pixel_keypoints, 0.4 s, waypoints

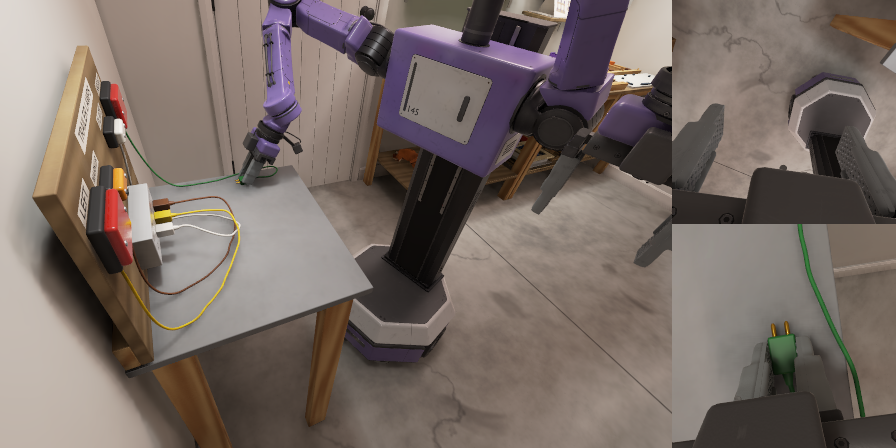R -242 -129 875, -53 76 37, -46 -63 63, 21. L 279 0 351, -10 74 66, -71 -52 48, 94. Base. Camera 1289, 10 -74 -66

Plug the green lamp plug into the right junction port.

R425353466407416475404410461 L842341500 B500500500
